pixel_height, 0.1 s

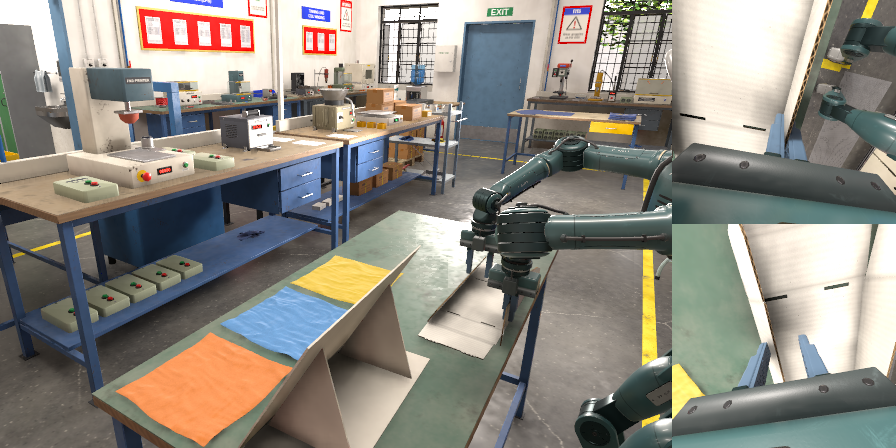R 412 561 1193, -1 100 0, 85 0 -52, 41. L 435 591 1001, 0 100 0, 83 0 -55, 2. Base. Camera 621, 0 33 94, 100 -1 0

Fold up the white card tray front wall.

R475260082500487500492 L507314028500499500498 B500500500
